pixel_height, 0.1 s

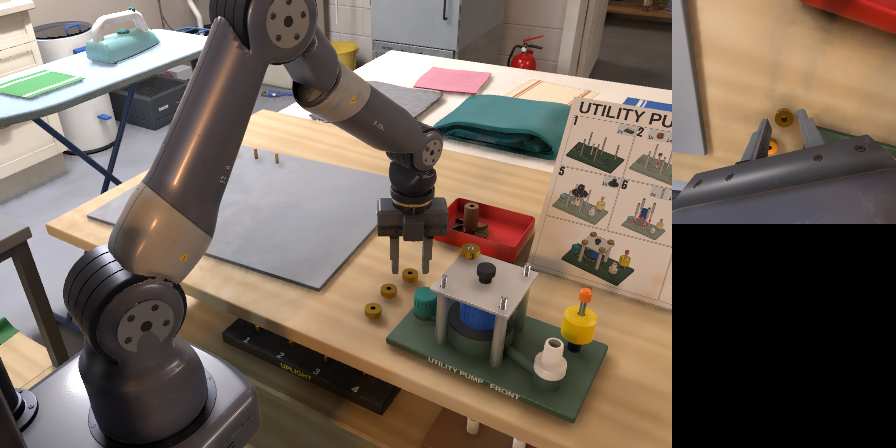R 103 620 857, 0 100 0, 100 0 -3, 40. Base. Camera 651, -2 53 85, 100 4 0

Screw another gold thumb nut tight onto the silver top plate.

R409272015
